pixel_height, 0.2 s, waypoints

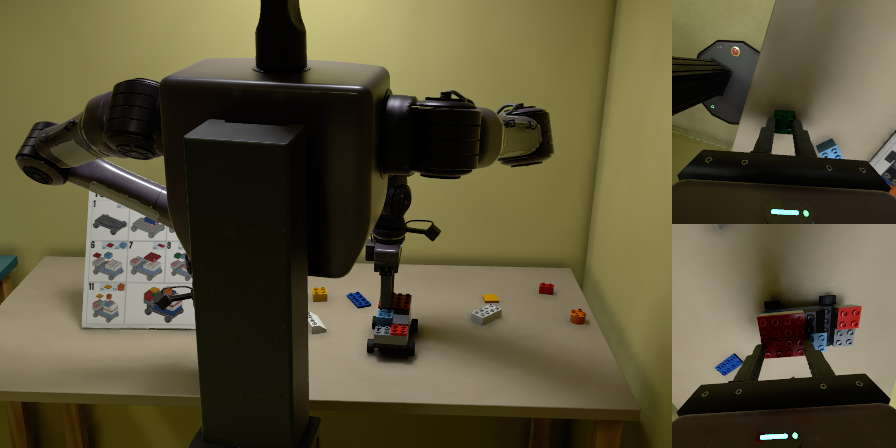R 106 762 1563, 0 100 1, -15 1 -99, 57. L -225 821 1392, 0 100 0, -25 0 97, 25. Base. Camera 852, 0 36 93, 100 0 0

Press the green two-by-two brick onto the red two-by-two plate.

R386300076499500500487 L214362031500500500475 B500500500
